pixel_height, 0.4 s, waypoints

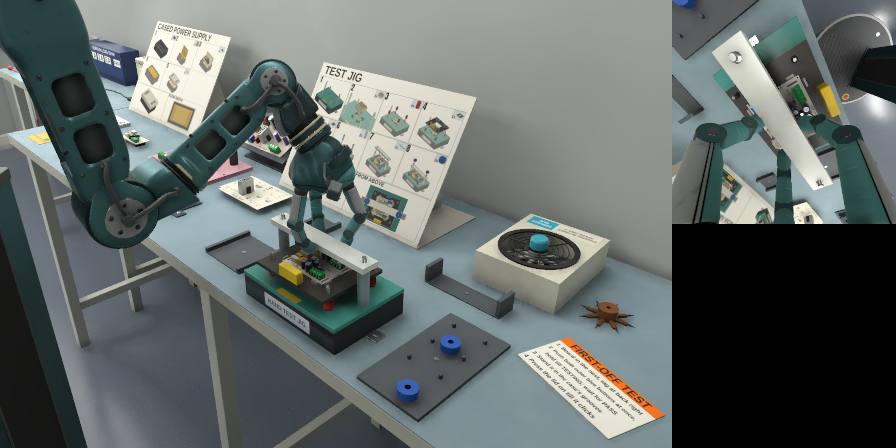R -23 443 803, 1 100 2, -96 1 29, 46, tips 0 -33 154, 24 14 154, -29 17 153. Base. Camera 567, 0 46 89, 100 1 0

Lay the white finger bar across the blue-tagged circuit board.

R323240116500500500485t500504499i486492494m506497499 B500500500
